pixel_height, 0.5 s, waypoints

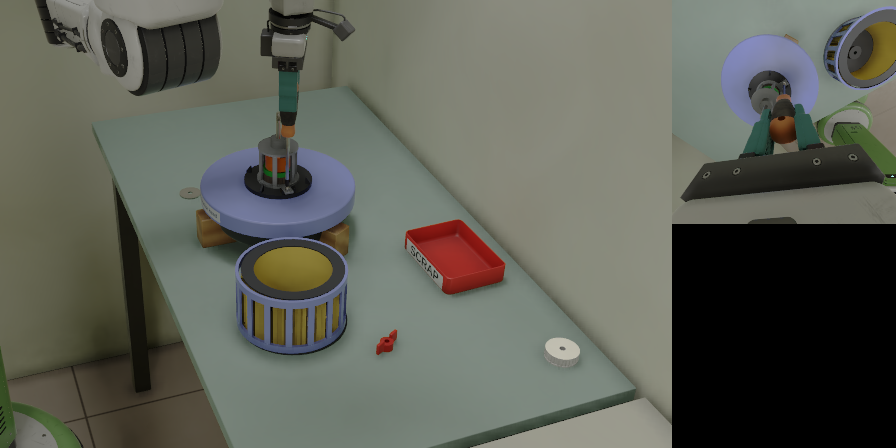R -53 713 1487, -1 100 1, -5 1 -100, 30. Base. Camera 998, 2 54 84, 100 -3 0

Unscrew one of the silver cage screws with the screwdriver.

R288095290499596500491 B500500500
